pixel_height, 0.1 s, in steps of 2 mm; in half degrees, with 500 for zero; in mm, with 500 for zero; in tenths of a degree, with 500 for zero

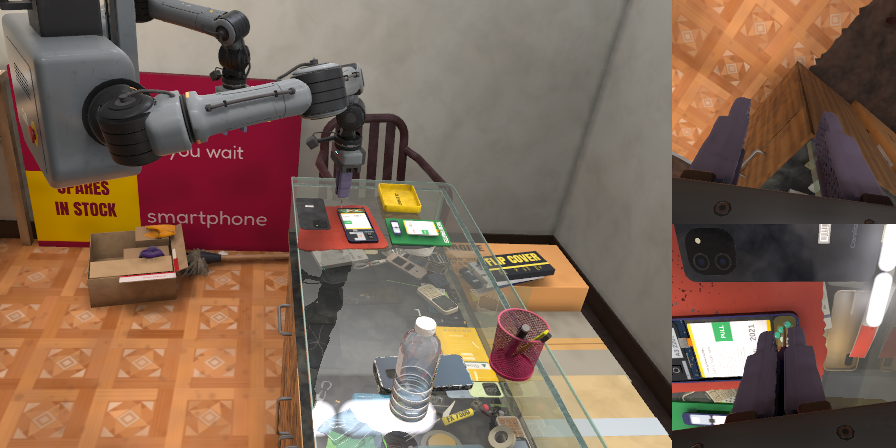R 81 697 1378, 0 100 -1, -31 1 95, 9. L -235 662 1649, 0 100 0, 83 0 56, 50. Base. Camera 1723, 5 50 87, 100 -9 0

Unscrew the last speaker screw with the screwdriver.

R341192510500502500491 L233127531 B500500500
